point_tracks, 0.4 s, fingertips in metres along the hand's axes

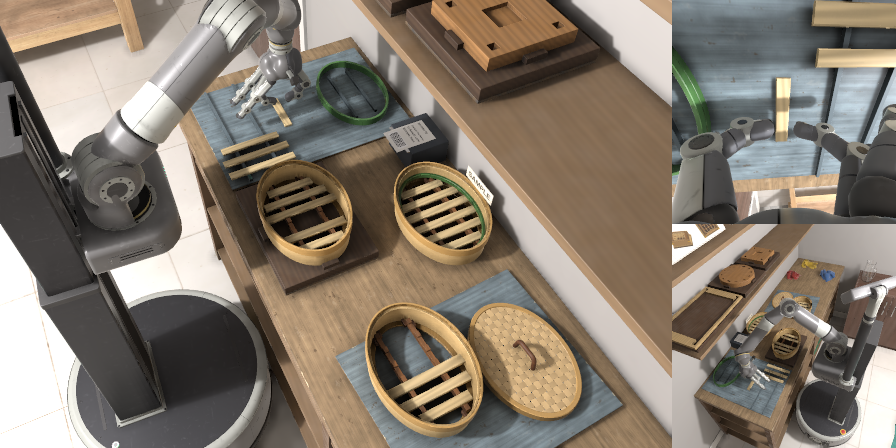R -152 -339 1849, -6 63 77, -92 27 -29, 23, tips 0 -25 158, 30 124 157, 0 22 160, -30 122 159. Base. Camera 2134, 0 -61 -79
0: (279.8, 64.6, 1.756)
1: (287.2, 98.4, 1.855)
2: (272.4, 101.8, 1.843)
3 thumb: (0.000, -0.025, 0.158)
4 index: (0.030, 0.124, 0.157)
5 middle: (0.000, 0.022, 0.160)
6 ring: (-0.030, 0.122, 0.159)
base: (0.000, 0.000, 0.000)

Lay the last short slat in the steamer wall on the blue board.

0: (279.2, 65.7, 1.763)
1: (286.9, 99.0, 1.863)
2: (272.3, 102.7, 1.850)
3 thumb: (0.000, -0.024, 0.157)
6 ring: (-0.030, 0.125, 0.156)
